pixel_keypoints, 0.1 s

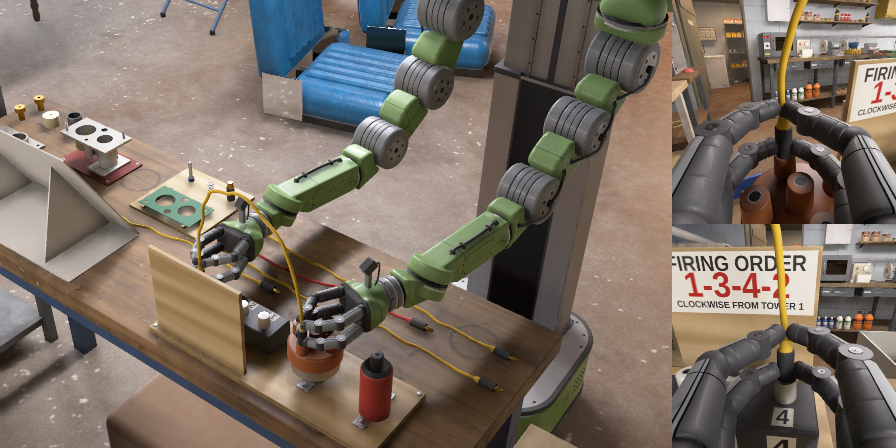R -243 82 1698, -52 48 -71, -85 -34 39, 0, tips 19 -6 146, 18 10 148, -18 13 146, -18 -11 145. L -49 170 1510, -84 31 -46, -55 -47 69, 0, tips 18 5 146, 18 -11 148, -18 -11 145, -18 12 145. Base. Camera 1192, 1 -80 -60

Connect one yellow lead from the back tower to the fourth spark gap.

R406529505373582506362574507t500538470i500448451m500450458r500547461 L529627505466662508474674506t500462471i500554450m500547461r500453462 B500500500
